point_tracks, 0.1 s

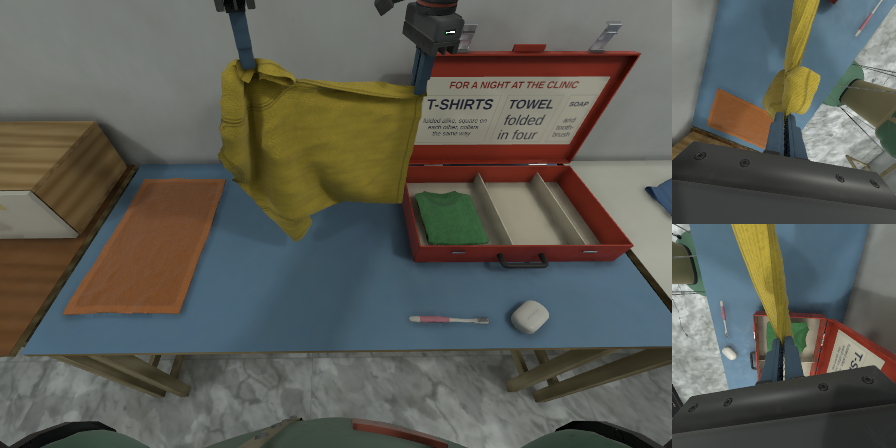R 158 -264 560, 0 64 77, -28 -74 61, 5. L -135 -252 443, 0 64 77, 28 74 -61, 3. Base. Head 0 50. Camera 686, 0 -64 -77
0: (433.8, 9.7, 0.467)
1: (420.5, 87.8, 0.552)
2: (414.7, 82.1, 0.567)
10: (222.2, -50.9, 0.350)
11: (246.3, 59.8, 0.436)
12: (244.9, 53.8, 0.450)
base: (0.000, 0.000, 0.000)
head: (-0.001, 0.871)

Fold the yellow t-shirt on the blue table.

0: (438.7, 2.8, 0.472)
1: (425.9, 81.6, 0.556)
2: (418.4, 75.8, 0.572)
10: (234.7, -56.1, 0.338)
11: (257.5, 58.5, 0.424)
12: (254.6, 53.2, 0.436)
